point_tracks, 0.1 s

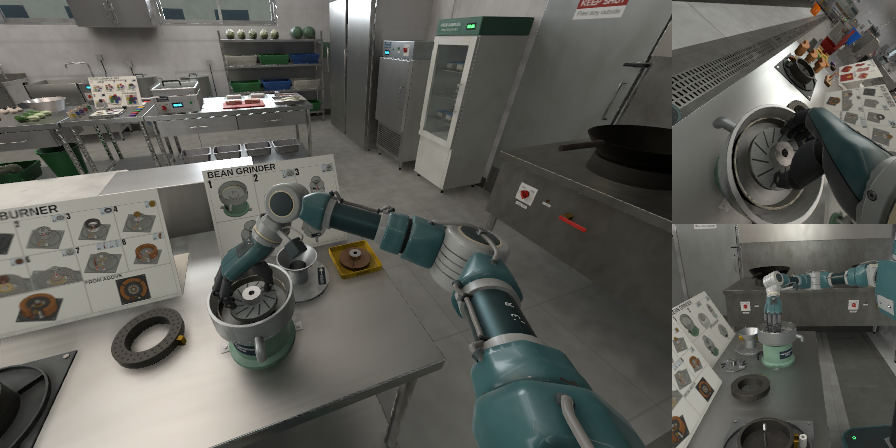R -178 150 560, -1 82 58, -91 22 -34, 59, tips 4 10 123, 22 83 125, 5 84 125, -12 84 121, -27 86 109. Base. Camera 597, 0 -82 -57
0: (237.8, 251.5, 0.491)
1: (268.0, 289.4, 0.573)
2: (229.3, 301.3, 0.546)
3: (0.004, 0.010, 0.123)
4: (0.022, 0.083, 0.125)
5: (0.005, 0.084, 0.125)
6: (-0.012, 0.084, 0.121)
7: (-0.027, 0.086, 0.109)
base: (0.000, 0.000, 0.000)

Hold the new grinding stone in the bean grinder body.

0: (240.1, 259.3, 0.503)
1: (270.2, 296.1, 0.583)
2: (232.2, 307.8, 0.558)
3: (0.027, 0.014, 0.124)
4: (0.019, 0.087, 0.125)
5: (0.004, 0.086, 0.126)
